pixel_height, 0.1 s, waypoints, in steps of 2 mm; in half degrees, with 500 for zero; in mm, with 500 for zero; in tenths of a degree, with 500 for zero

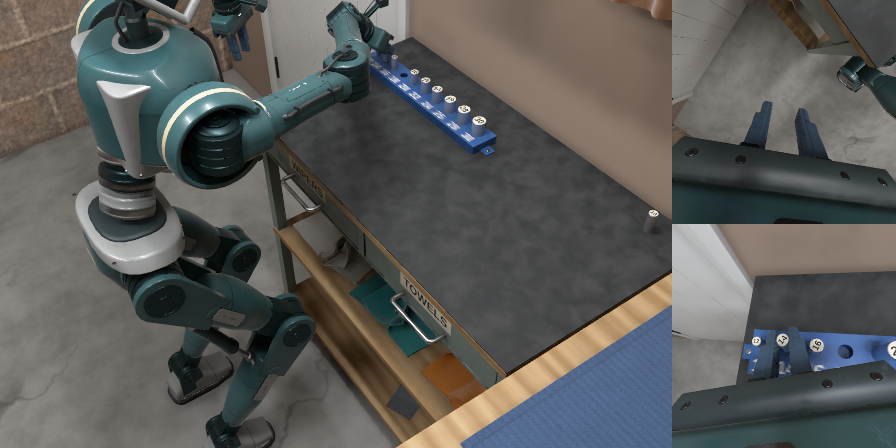R 63 1023 1624, 47 71 53, 74 1 -67, 13. L -295 1019 1635, 8 100 5, -45 8 -89, 30. Base. Camera 1884, -4 71 71, 100 6 0

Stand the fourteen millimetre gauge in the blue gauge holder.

R385047430500500500487 L240050433501501500500 B499500500
